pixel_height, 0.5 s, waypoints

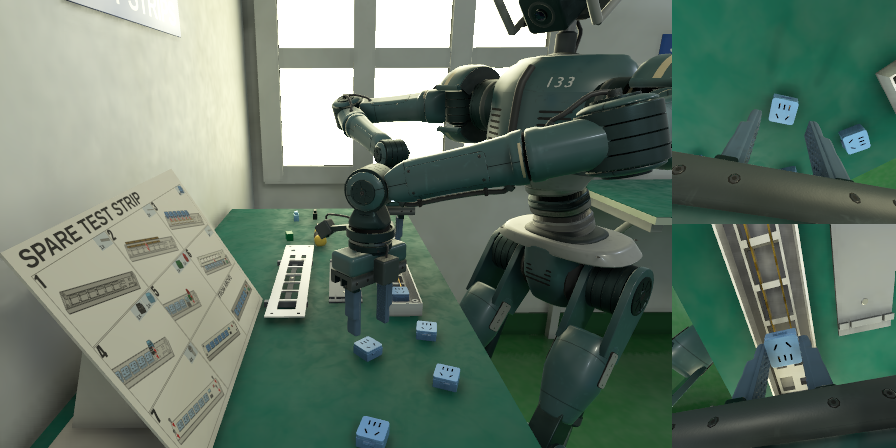R 121 347 971, 0 100 1, -100 0 0, 33. L 49 342 603, 0 100 0, 78 0 63, 50. Base. Camera 402, 0 30 96, 100 0 0

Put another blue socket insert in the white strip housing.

R386246043498501500467 L368319060 B500500500
